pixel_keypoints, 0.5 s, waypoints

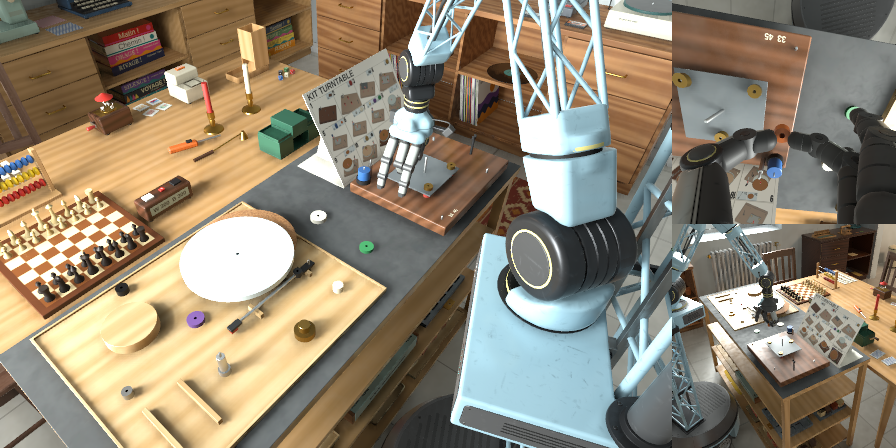R 194 -150 1251, 1 74 67, -55 56 -62, 12, tips 0 -21 158, 30 94 177, 0 15 161, -30 95 176. Base. Camera 1709, -1 -74 -67

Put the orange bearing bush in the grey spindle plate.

R594329558590384551587389559t500507497i500500500m500490495r500500500 B500500500
